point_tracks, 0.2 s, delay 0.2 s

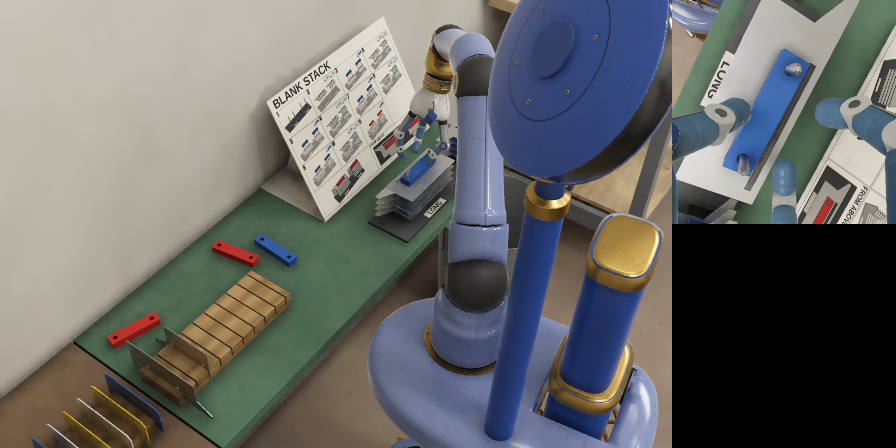R 175 -155 1939, -23 86 45, -79 -44 43, 49, tips 0 -33 146, 28 16 146, -28 16 146. Base. Camera 1379, -1 -72 -70
0: (430.7, 100.7, 1.885)
1: (428.5, 158.0, 1.924)
2: (402.4, 145.3, 1.954)
3: (0.000, -0.033, 0.146)
4: (0.028, 0.016, 0.146)
5: (-0.028, 0.016, 0.146)
base: (0.000, 0.000, 0.000)

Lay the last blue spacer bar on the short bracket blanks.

0: (404.9, 94.6, 1.837)
1: (408.7, 152.1, 1.885)
2: (377.9, 142.4, 1.902)
3: (0.000, -0.034, 0.147)
5: (-0.029, 0.017, 0.146)
